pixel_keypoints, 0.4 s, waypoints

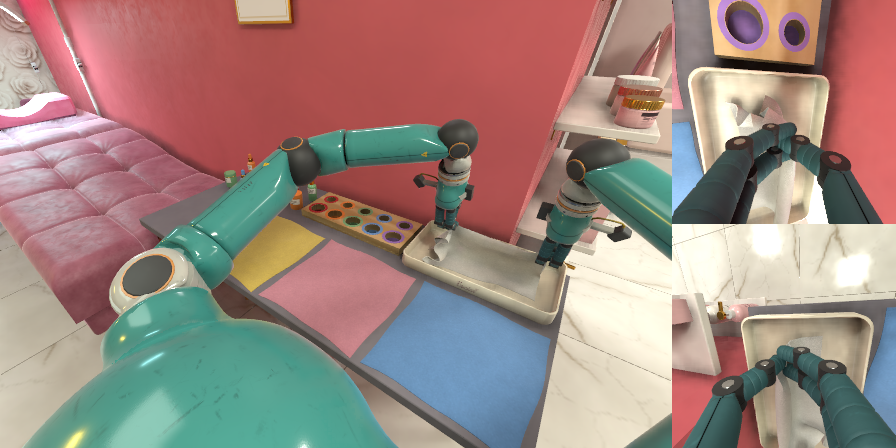R 429 67 625, 20 66 72, -58 67 -46, 0, tips 0 -7 146, 12 0 146, -12 5 148. L 266 2 732, 20 66 73, 57 -68 46, 0, tips 0 -3 140, 12 5 144, -12 10 141. Base. Camera 503, -2 -83 -55

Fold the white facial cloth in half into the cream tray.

R728496552710547545707557545t500510495i500495497m500490495 L616451543615501538611509538t500483489i500516490m500510493 B500500500
